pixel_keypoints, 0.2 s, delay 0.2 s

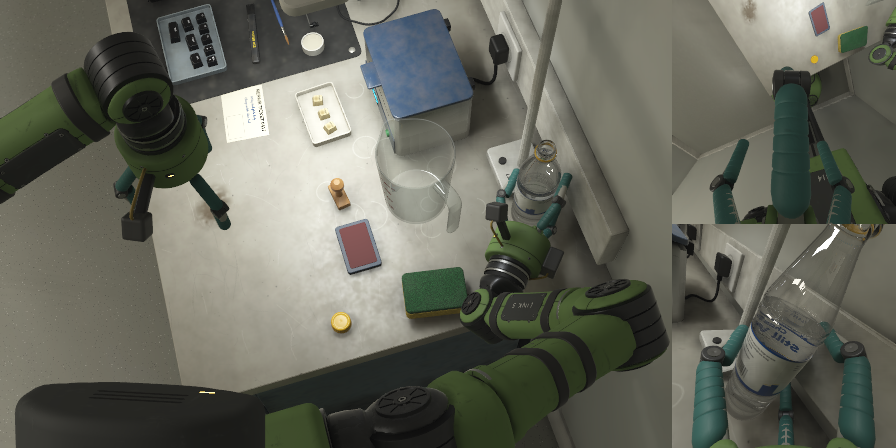R 319 -59 1330, 45 -83 34, 37 -17 -91, 84. L -163 -34 989, 9 42 90, 96 -28 3, 102. Camera 1293, -9 -42 -90

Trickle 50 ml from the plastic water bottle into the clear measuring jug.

R679529479690439479729417481 L326373500
